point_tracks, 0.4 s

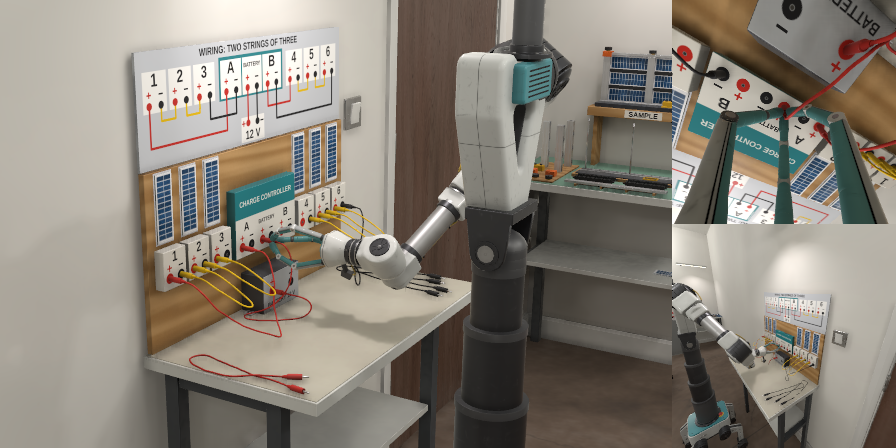R -142 40 2292, -86 -11 50, -51 24 -83, 3, tips 0 -7 199, 7 6 199, -6 3 198. Base. Camera 1631, 0 -96 -27
0: (317.9, 246.1, 2.231)
1: (277.1, 238.9, 2.301)
2: (271.7, 241.3, 2.282)
3: (0.000, -0.007, 0.199)
4: (0.007, 0.006, 0.199)
5: (-0.006, 0.003, 0.198)
base: (0.000, 0.000, 0.000)

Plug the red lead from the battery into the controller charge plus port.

0: (312.5, 244.3, 2.240)
1: (271.8, 237.3, 2.309)
2: (267.0, 239.4, 2.293)
3: (0.000, 0.000, 0.197)
4: (-0.002, -0.001, 0.196)
5: (0.000, 0.000, 0.196)
